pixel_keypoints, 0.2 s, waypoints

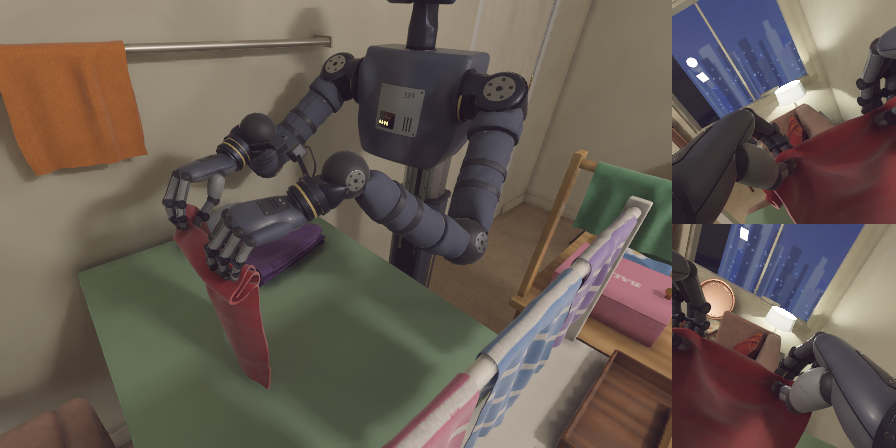R -255 -2 615, -22 98 5, -66 -11 -74, 5, tips 17 39 123, 21 60 126, 4 59 126, -13 55 122, -28 54 109. L -166 56 527, -53 77 36, 67 11 74, 6, tips 17 -39 123, 21 -60 126, 4 -59 126, -13 -54 122, -28 -54 110. Base. Camera 1441, 3 -85 -53

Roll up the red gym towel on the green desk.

R357399480347501473335499478t499513495i499489496m500494498r501499500l500500500 L413462477381559469368558476t500486495i499511496m501506498r500500499l500500500 B500500500
